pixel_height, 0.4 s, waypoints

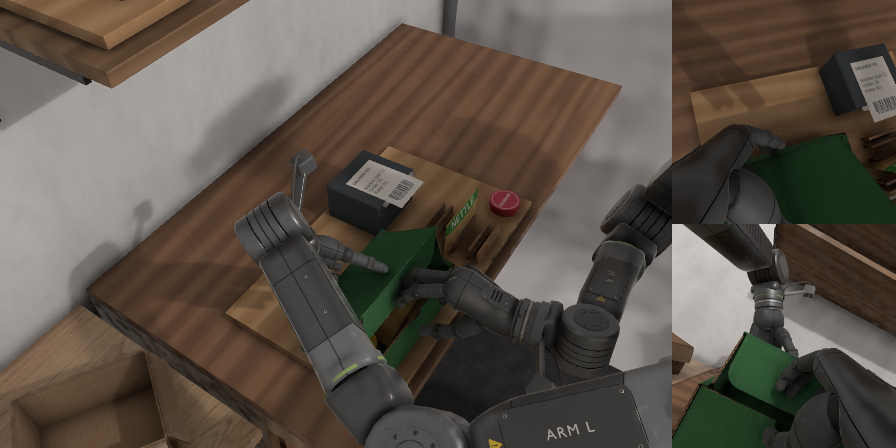R 70 727 520, -73 63 26, -51 -76 41, 42, tips 15 19 124, 24 75 126, 6 77 126, -10 40 66, -22 39 59. L -14 708 588, 76 63 12, 60 -63 -49, 96, tips 16 8 123, 24 -104 125, 7 -104 125, -10 -40 66, -22 -39 59. Base. Camera 840, -4 72 69, 100 6 0

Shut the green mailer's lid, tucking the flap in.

R421322098500500500521t500492500i500507500m499520499l500500500 L360275122514500518497t496498500i500500501m499504500l501500499 B500500500
